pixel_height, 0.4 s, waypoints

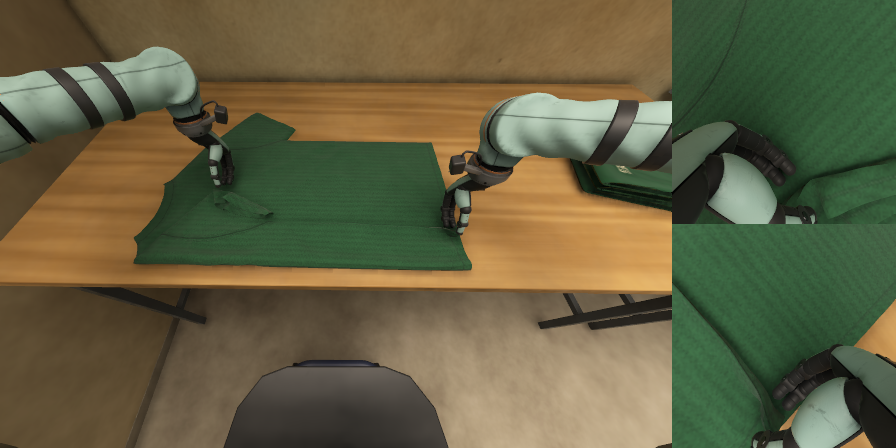R 240 390 239, 0 76 -65, 0 65 76, 31, tips 12 17 105, 18 61 105, 3 61 106. L -261 386 357, 0 75 -66, 0 -66 -75, 30, tips 13 -18 105, 18 -61 105, 3 -61 105. Base. Head 0 42. Camera 426, 0 85 53, 100 0 0

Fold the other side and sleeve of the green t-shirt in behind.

R451220036506500500500t500500500i500500500m500500500 L224177039506500500499t500500500i500500500m500500500 B500500500 E500500
